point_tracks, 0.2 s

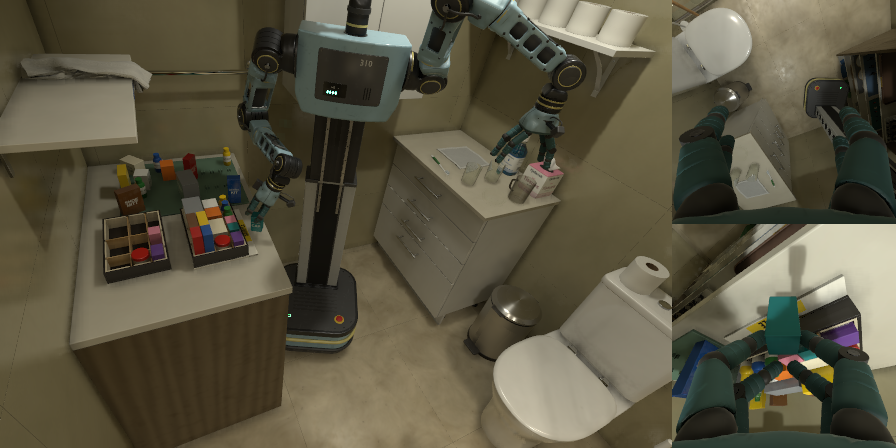R -273 -35 1178, -58 63 52, -7 60 -80, 28, tips 19 -23 130, 19 21 131, -19 11 128, -19 -9 128. L 493 -176 944, -13 76 64, -99 -10 -8, 112, tips 19 66 131, 19 -66 131, -19 -66 131, -19 66 131. Base. Camera 863, 13 -76 -64
0: (270.4, 187.9, 1.116)
1: (254.4, 208.4, 1.197)
2: (250.8, 216.6, 1.158)
3: (0.019, -0.023, 0.130)
4: (0.019, 0.021, 0.131)
5: (-0.019, 0.011, 0.128)
6: (-0.019, -0.009, 0.128)
10: (542.8, 113.8, 0.868)
11: (496.4, 153.9, 0.939)
12: (543.4, 159.7, 0.950)
13: (0.019, 0.066, 0.131)
14: (0.019, -0.066, 0.131)
15: (-0.019, -0.066, 0.131)
16: (-0.019, 0.066, 0.131)
base: (0.000, 0.000, 0.000)

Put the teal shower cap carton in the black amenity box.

0: (263.6, 179.6, 1.070)
1: (246.5, 203.6, 1.142)
2: (243.2, 208.7, 1.115)
3: (0.019, -0.016, 0.129)
4: (0.019, 0.009, 0.127)
10: (542.7, 113.7, 0.868)
11: (496.4, 153.9, 0.939)
12: (543.4, 159.6, 0.950)
